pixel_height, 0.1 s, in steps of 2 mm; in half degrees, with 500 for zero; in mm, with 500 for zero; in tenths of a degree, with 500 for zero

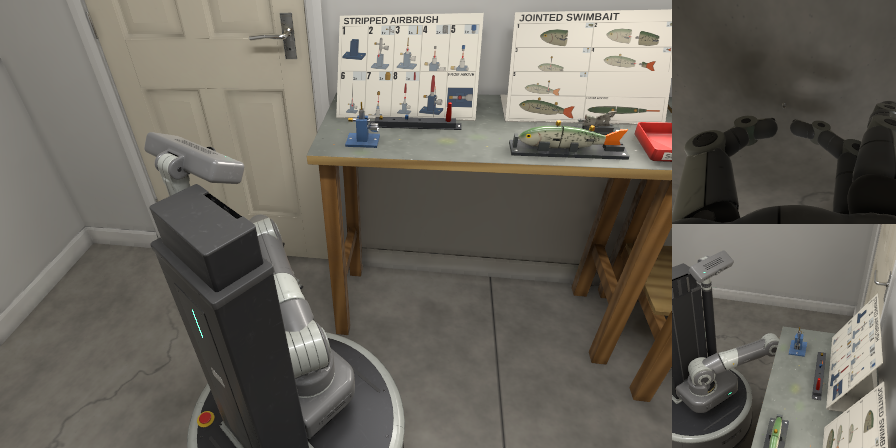R -358 1403 1416, 0 100 -1, 84 0 -55, 15, tips 0 -20 158, 30 120 161, 0 18 160, -30 122 159. Base. Camera 1471, -4 62 79, 100 7 0

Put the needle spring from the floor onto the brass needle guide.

R274285024501525500499t500501500i500503497m500500500r500504497 B500500500
